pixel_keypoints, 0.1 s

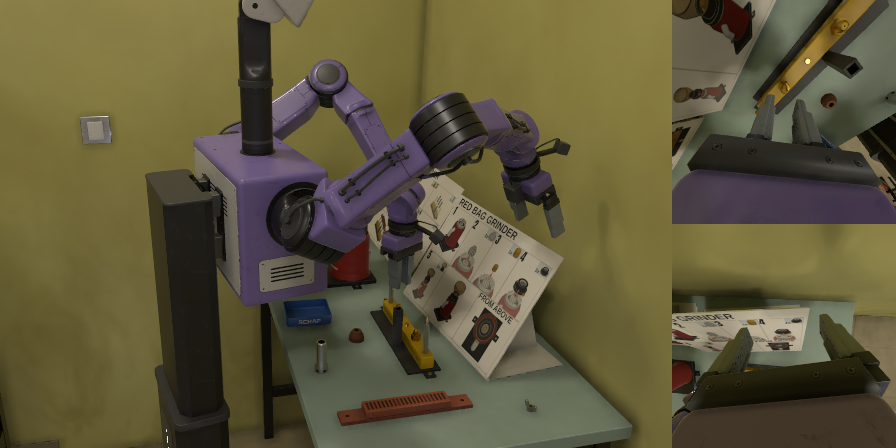R 412 -6 1362, 38 77 51, 45 33 -83, 94. L 151 132 1574, -1 93 36, -71 24 -66, 27. Base. Camera 814, 1 -93 -36

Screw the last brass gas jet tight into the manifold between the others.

R686423500 L565509502556584502569575503
